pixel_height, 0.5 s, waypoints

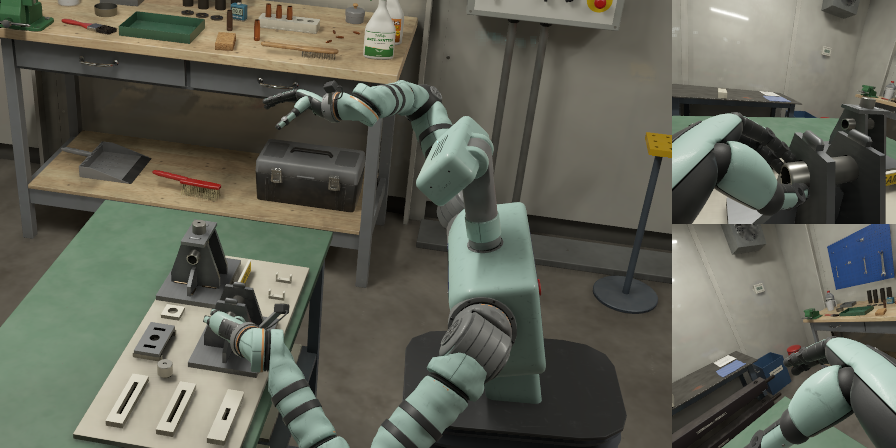R -82 838 1925, -88 41 -24, -31 -11 94, 81, tips 13 -10 103, 18 89 104, 3 90 105. L -144 1135 1589, 4 52 85, 96 21 -17, 20, tips 13 -23 104, 18 -55 105, 3 -56 105. Base. Camera 1241, 3 49 87, 100 -6 0

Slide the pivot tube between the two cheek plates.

R273113404 L226318114500500500508t500504500i500496500m500496500 B500500500
